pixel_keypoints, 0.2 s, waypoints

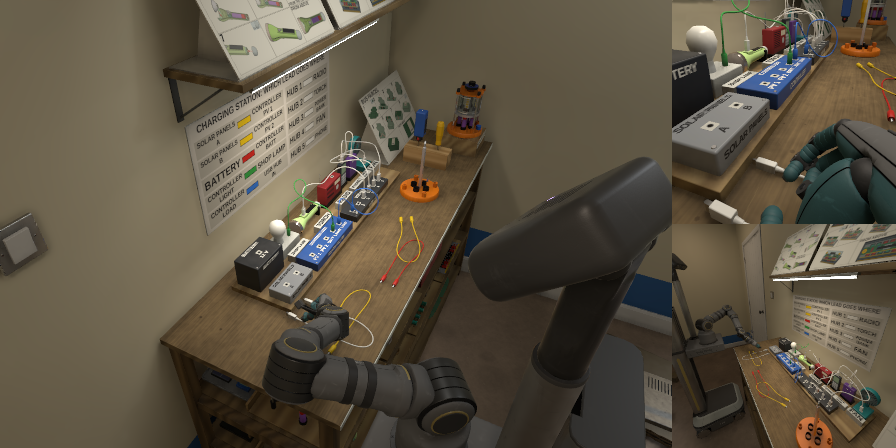R -76 234 1266, -61 40 69, 46 -53 71, 13, tips 14 21 91, 14 57 91, 5 36 62. Base. Camera 1002, 0 -80 -60

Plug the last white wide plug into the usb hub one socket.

R495611507466634509471625504t500500500i500501500m500500501 B500501500
